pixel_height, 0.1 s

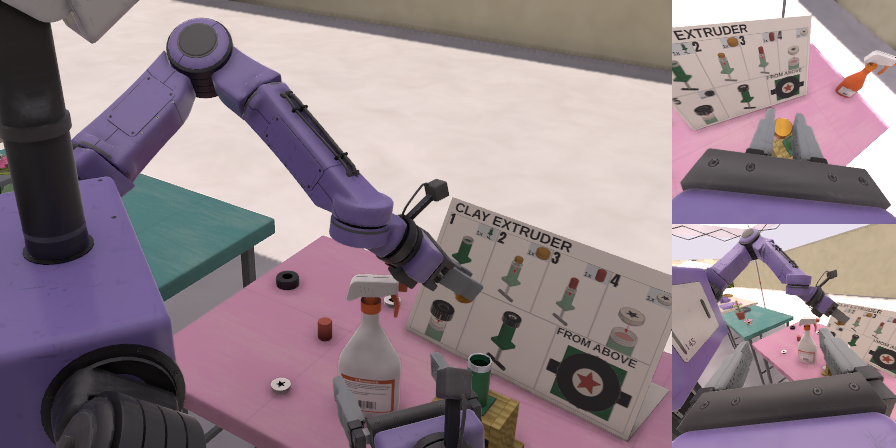R 54 508 616, -26 7 96, 96 -8 27, 94. L 186 600 947, 74 63 22, 28 0 -96, 27. Base. Camera 875, 0 47 88, 100 0 0

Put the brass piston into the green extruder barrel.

R390381366 L465324233500494500473 B500500500
